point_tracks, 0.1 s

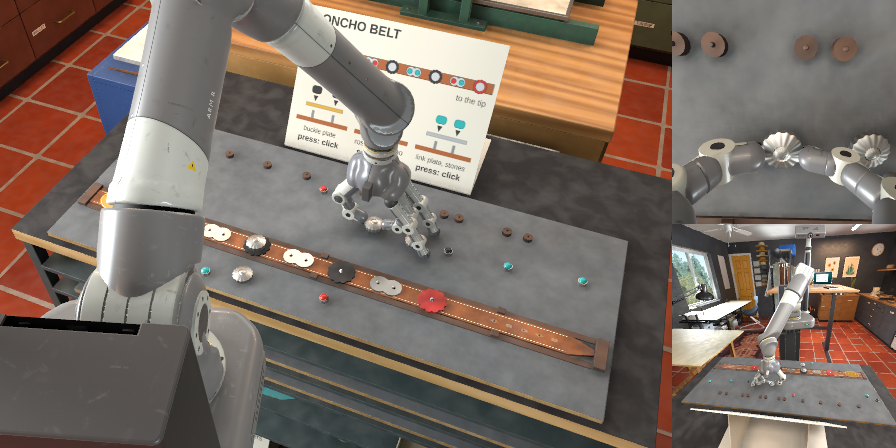R 75 0 1282, 0 68 73, 92 29 -27, 27, tips 0 -28 158, 30 108 169, 0 22 160, -30 108 169. Base. Camera 958, 1 -69 -73
0: (377.2, 176.9, 1.195)
1: (362.6, 219.3, 1.289)
2: (385.6, 226.4, 1.276)
3: (0.000, -0.028, 0.158)
4: (0.030, 0.108, 0.169)
5: (0.000, 0.022, 0.160)
6: (-0.030, 0.108, 0.169)
base: (0.000, 0.000, 0.000)

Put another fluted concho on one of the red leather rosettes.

0: (377.5, 171.2, 1.184)
1: (366.4, 215.5, 1.276)
2: (382.3, 220.4, 1.267)
3: (0.000, -0.024, 0.156)
4: (0.030, 0.101, 0.174)
5: (0.000, 0.015, 0.157)
6: (-0.030, 0.100, 0.174)
